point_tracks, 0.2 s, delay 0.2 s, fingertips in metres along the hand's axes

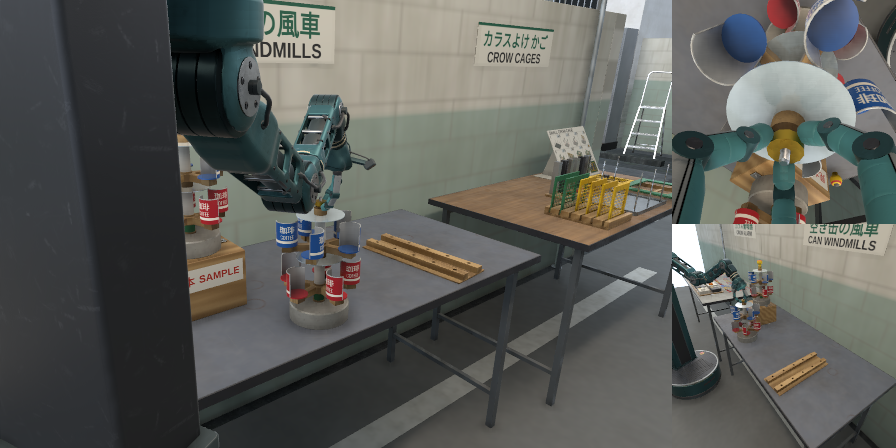R -35 -56 1201, -23 88 43, -54 25 -80, 24, tips 0 -19 151, 18 11 152, -18 10 152. Base. Camera 643, 2 -95 -32
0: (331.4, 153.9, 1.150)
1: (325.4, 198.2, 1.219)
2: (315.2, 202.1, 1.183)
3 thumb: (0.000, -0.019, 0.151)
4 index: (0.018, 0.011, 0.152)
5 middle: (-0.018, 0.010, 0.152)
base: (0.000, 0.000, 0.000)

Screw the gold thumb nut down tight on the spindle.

0: (324.0, 154.3, 1.139)
1: (325.5, 199.4, 1.206)
2: (314.2, 200.0, 1.198)
3 thumb: (0.000, -0.007, 0.145)
4 index: (0.000, 0.000, 0.141)
5 middle: (0.001, 0.000, 0.141)
